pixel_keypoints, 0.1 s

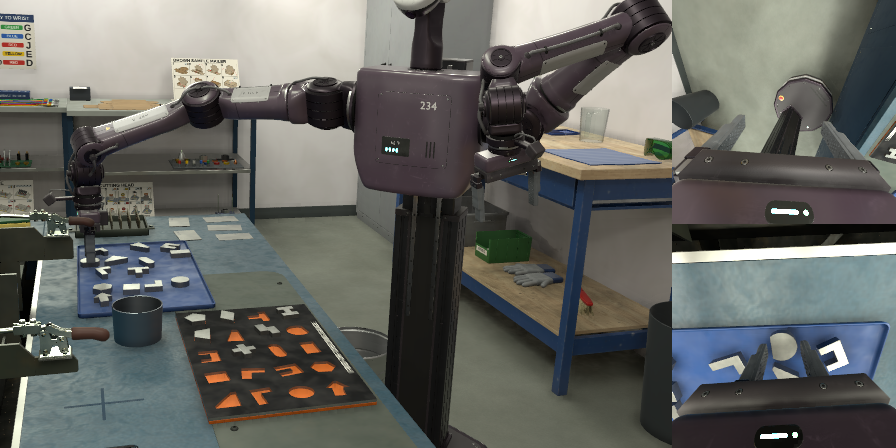R -607 76 1914, -4 96 26, -36 -26 90, 46. L 333 -34 1510, 12 88 45, -92 27 -28, 110. Base. Camera 621, 4 -97 -26

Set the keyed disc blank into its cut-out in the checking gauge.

R253478501255551510254546491 L667388500 B500500500
